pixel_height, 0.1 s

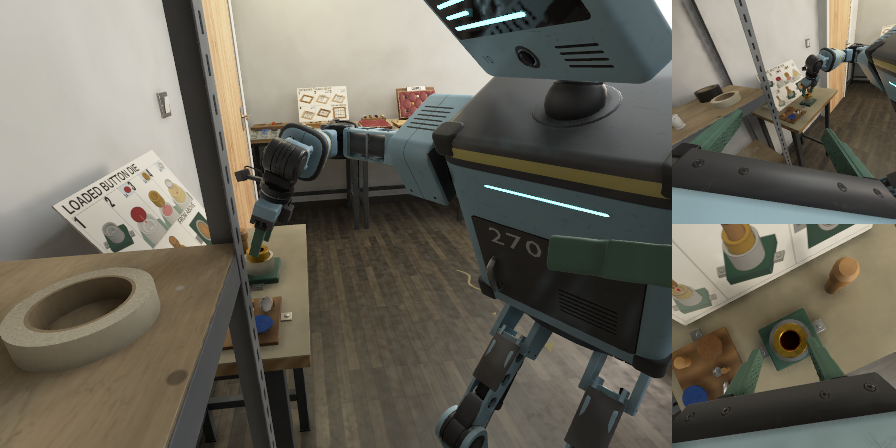R -187 361 732, -38 92 8, 15 -3 99, 62. L 174 135 228, -74 17 66, 65 42 63, 110. Base. Camera 449, -2 40 92, 100 5 0

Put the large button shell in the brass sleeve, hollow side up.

R260247088508485495500 L587258314 B500500500
